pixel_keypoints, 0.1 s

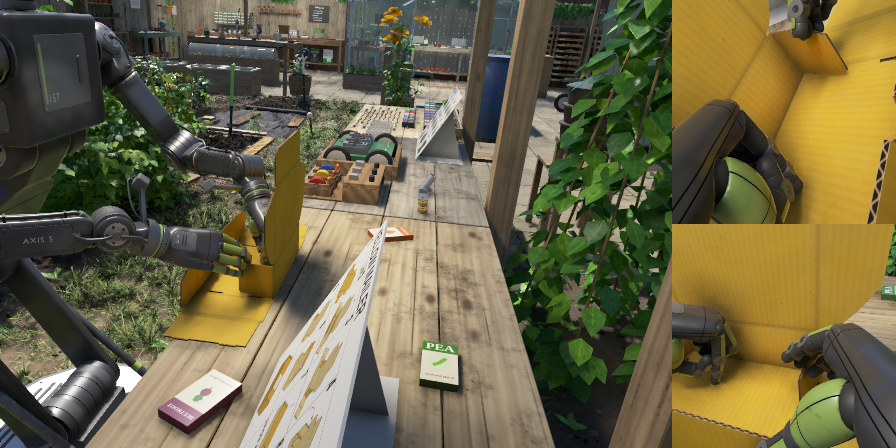R -227 66 1001, 20 41 89, 98 -9 -18, 92, tips 16 -8 124, 21 97 126, 5 101 125, -13 97 121, -28 97 106. L -151 82 1128, 4 97 22, -55 -16 82, 0, tips 21 -44 80, 19 -36 119, 7 -44 74, -10 -40 66, -22 -39 60. Base. Camera 514, 5 -93 -37

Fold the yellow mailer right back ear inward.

R358517504357557504413551504t499500500i500501499m499499500r500499500l500499501 L426484508427560512432564508t500499499i501503498r500500500l499500500 B500500500
